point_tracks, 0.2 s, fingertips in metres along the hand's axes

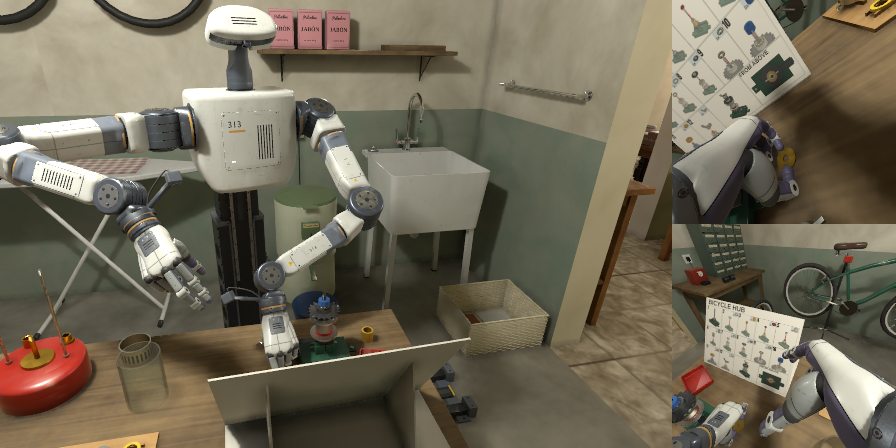R -255 115 779, 53 69 50, 32 38 -87, 96, tips 15 -11 124, 24 102 126, 6 105 125, -10 40 66, -21 39 59. L -146 349 975, -2 92 40, -31 -38 87, 15, tips 18 -25 107, 17 -66 109, 6 -45 63, -10 -42 56, -22 -42 51. Base. Camera 1470, 1 -92 -40
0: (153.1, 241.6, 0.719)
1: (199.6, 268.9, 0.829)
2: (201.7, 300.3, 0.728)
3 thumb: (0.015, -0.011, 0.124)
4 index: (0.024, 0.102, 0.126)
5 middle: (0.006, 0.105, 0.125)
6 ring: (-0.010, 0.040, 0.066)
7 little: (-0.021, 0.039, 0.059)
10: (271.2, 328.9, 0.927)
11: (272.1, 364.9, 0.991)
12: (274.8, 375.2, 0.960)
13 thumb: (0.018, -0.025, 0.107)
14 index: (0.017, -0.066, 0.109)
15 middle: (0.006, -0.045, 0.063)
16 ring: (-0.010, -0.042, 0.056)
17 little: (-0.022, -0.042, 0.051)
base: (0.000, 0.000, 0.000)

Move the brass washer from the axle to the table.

0: (152.8, 242.0, 0.719)
1: (199.4, 269.2, 0.829)
2: (201.4, 300.8, 0.728)
4 index: (0.024, 0.103, 0.125)
6 ring: (-0.010, 0.041, 0.066)
10: (271.3, 329.1, 0.928)
11: (272.7, 367.3, 0.985)
12: (274.3, 373.1, 0.967)
13 thumb: (0.017, -0.029, 0.105)
14 index: (0.019, -0.059, 0.106)
15 middle: (0.006, -0.045, 0.062)
16 ring: (-0.011, -0.042, 0.056)
17 little: (-0.021, -0.041, 0.052)
